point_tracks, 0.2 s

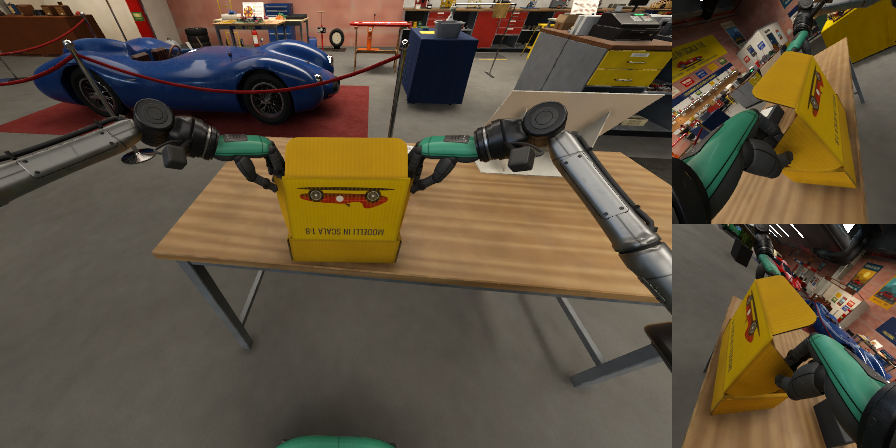R 158 -80 506, -32 60 73, -83 -55 9, 0, tips 15 40 124, 21 52 126, 5 54 125, -13 47 121, -28 49 109. L -125 -83 512, 34 61 72, -85 52 -5, 0, tips 15 -39 123, 20 -52 125, 2 -50 126, -13 -47 122, -28 -49 110. Base. Head 2 35. Camera 1271, 0 -71 -70
0: (448.3, 135.4, 0.419)
1: (414.4, 187.6, 0.505)
2: (406.2, 182.4, 0.507)
3: (0.015, 0.040, 0.124)
4: (0.021, 0.052, 0.126)
5: (0.005, 0.054, 0.125)
6: (-0.013, 0.047, 0.121)
7: (-0.028, 0.049, 0.109)
10: (241.6, 134.6, 0.426)
11: (272.2, 186.4, 0.512)
12: (280.4, 181.5, 0.513)
13: (0.015, -0.039, 0.123)
14: (0.020, -0.052, 0.125)
15: (0.002, -0.050, 0.126)
16: (-0.013, -0.047, 0.122)
17: (-0.028, -0.049, 0.110)
base: (0.000, 0.000, 0.000)
head: (0.030, 0.619)

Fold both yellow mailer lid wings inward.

0: (449.9, 136.5, 0.414)
1: (417.3, 188.9, 0.502)
2: (409.3, 183.4, 0.506)
3: (0.019, 0.066, 0.112)
4: (0.019, 0.029, 0.115)
5: (0.004, 0.046, 0.121)
10: (241.1, 135.8, 0.422)
11: (269.4, 187.9, 0.510)
12: (277.4, 182.8, 0.513)
13: (0.018, -0.064, 0.112)
14: (0.019, -0.034, 0.117)
15: (0.005, -0.038, 0.118)
16: (-0.013, -0.047, 0.121)
head: (0.033, 0.620)
